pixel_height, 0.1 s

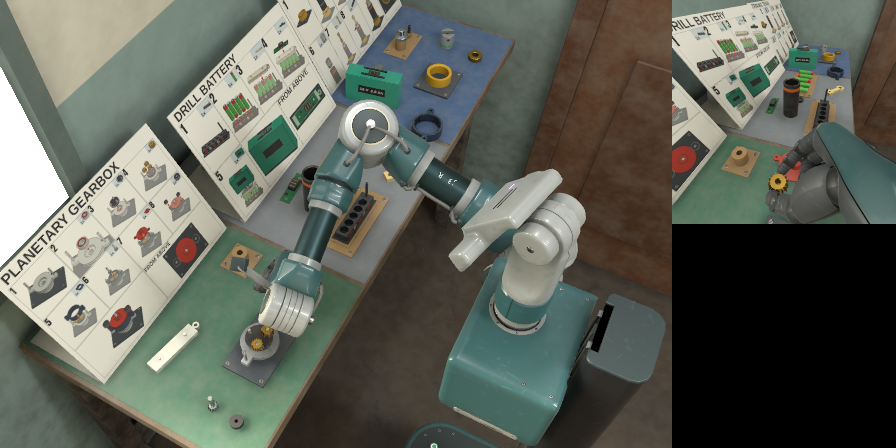R -153 1120 689, -51 82 28, 48 0 87, 11, tips 16 28 125, 15 64 126, 6 44 65, -10 42 58, -21 41 53. Base. Camera 1265, -1 81 59, 100 2 0

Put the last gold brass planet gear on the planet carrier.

R252304126500495500489t500506499i501493498m500500501r500500500l500500500 B500500500
